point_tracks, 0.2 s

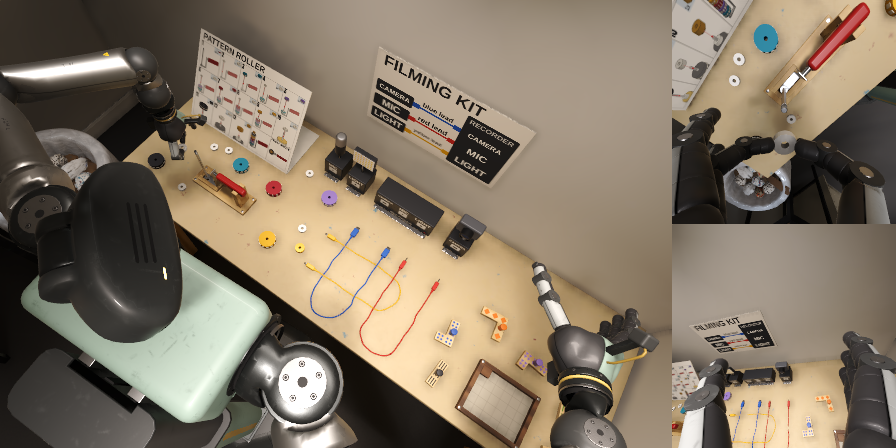R 378 115 641, 38 -60 70, 84 54 2, 126, tips 0 -75 145, 23 74 147, 0 74 147, -23 74 147. L -440 -219 1188, -4 40 92, 5 92 -39, 20, tips 0 20 129, 23 -77 145, 0 -17 131, -23 -78 145. Base. Camera 1217, 4 -39 -92
0: (582.2, 362.4, 0.556)
1: (539.6, 271.8, 0.639)
2: (617.6, 322.7, 0.642)
3: (0.000, -0.075, 0.145)
4: (0.023, 0.074, 0.147)
5: (0.000, 0.074, 0.147)
6: (-0.023, 0.074, 0.147)
10: (168.1, 120.7, 1.078)
11: (181.2, 152.6, 1.180)
12: (182.5, 140.9, 1.196)
13: (0.000, 0.020, 0.129)
14: (0.023, -0.077, 0.145)
15: (0.000, -0.017, 0.131)
16: (-0.023, -0.078, 0.145)
base: (0.000, 0.000, 0.000)

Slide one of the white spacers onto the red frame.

0: (582.1, 362.5, 0.556)
1: (539.6, 271.9, 0.639)
2: (617.6, 322.8, 0.642)
10: (173.7, 119.6, 1.085)
11: (186.1, 150.4, 1.188)
12: (187.0, 143.3, 1.198)
13: (0.000, 0.015, 0.126)
15: (0.000, -0.010, 0.127)
